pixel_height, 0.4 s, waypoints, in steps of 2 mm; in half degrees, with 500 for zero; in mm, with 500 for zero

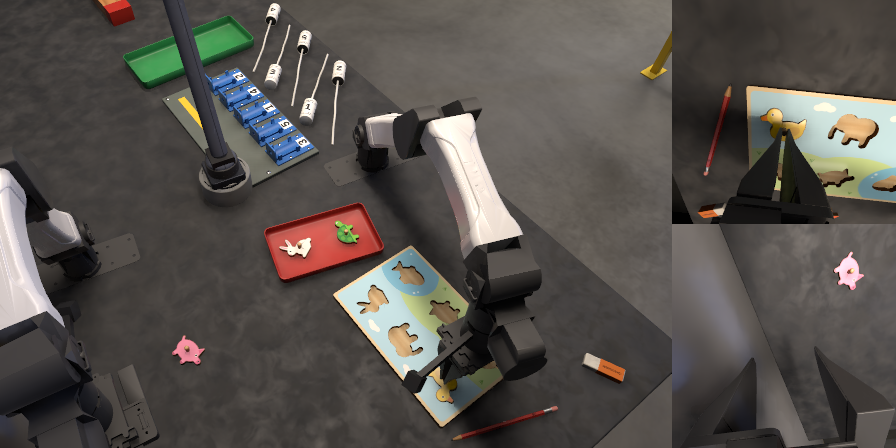R -311 726 243, -5 100 2, 87 3 49, 75. L 170 815 321, 1 100 -5, -49 5 87, 7. Camera 1697, 0 80 60, 100 0 0

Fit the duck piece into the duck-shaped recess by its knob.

R099407485 L445375442493500505495
